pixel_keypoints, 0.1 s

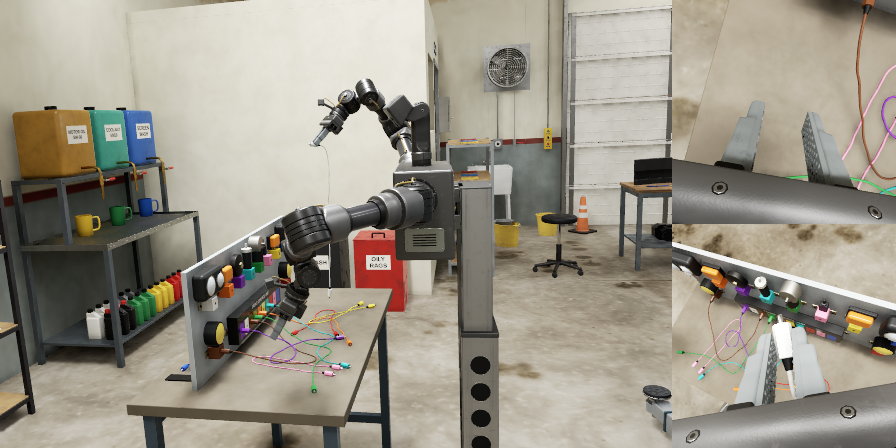R -77 -315 2271, -62 77 -12, -36 -14 92, 14. L -174 317 1718, -45 86 23, 15 -18 97, 33. Base. Camera 1584, -5 -98 -17

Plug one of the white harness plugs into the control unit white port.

R498342500481377502479377498 B500500500
